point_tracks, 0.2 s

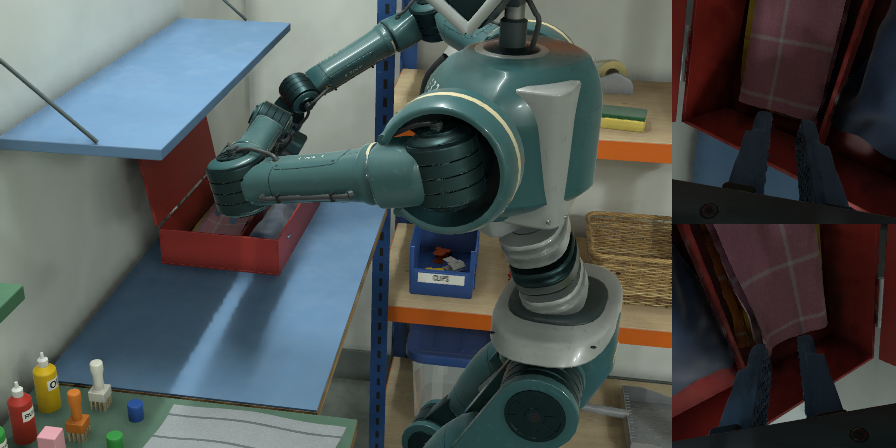R -159 -107 1897, -42 68 59, -87 -49 -6, 21. L -198 -21 1706, -42 73 55, 88 48 4, 19. Base. Camera 799, 0 -91 -42
0: (279.9, 126.6, 1.825)
1: (265.7, 175.5, 1.898)
2: (248.1, 165.5, 1.895)
10: (250.9, 161.4, 1.640)
11: (236.4, 216.6, 1.707)
12: (217.4, 206.3, 1.705)
base: (0.000, 0.000, 0.000)

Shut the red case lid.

0: (281.4, 121.4, 1.816)
1: (266.4, 170.4, 1.889)
2: (248.7, 160.2, 1.886)
10: (252.3, 155.7, 1.632)
11: (236.5, 211.0, 1.698)
12: (217.6, 200.4, 1.697)
